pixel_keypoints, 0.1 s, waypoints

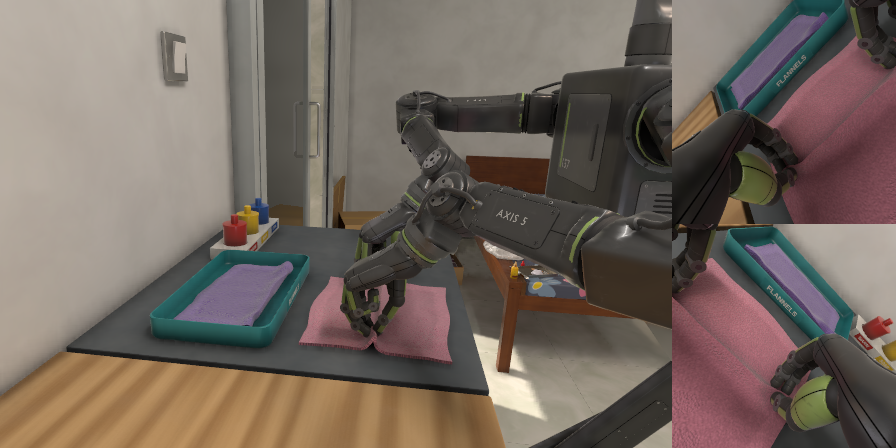R 80 97 827, -3 96 28, -100 -2 -6, 2, tips 16 40 122, 24 57 125, 7 56 124, -10 43 56, -22 42 51. L 53 146 654, -2 96 28, 93 12 -33, 0, tips 16 -40 122, 24 -55 125, 6 -54 124, -10 -43 56, -22 -41 51. Base. Camera 346, 2 -96 -28

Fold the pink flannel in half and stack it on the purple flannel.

R548450485548549486539549486t501517494i497490496m499491495r500500500l500500500 L542491484544614485529611485t502484493i498510496m499509496r500500500l500500500 B500500500
